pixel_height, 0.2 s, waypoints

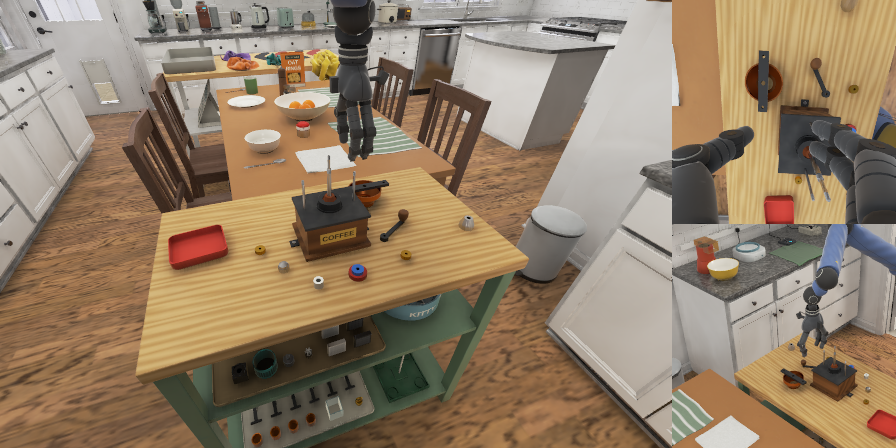R 36 306 704, 1 100 0, 33 0 -95, 74, tips 0 -51 176, 15 46 178, -15 46 178. Base. Head -3 38. Camera 526, 0 62 79, 100 0 0

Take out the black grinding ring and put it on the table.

R341141238499500500493t500506500i500497500m500497500 B500500500 E501500
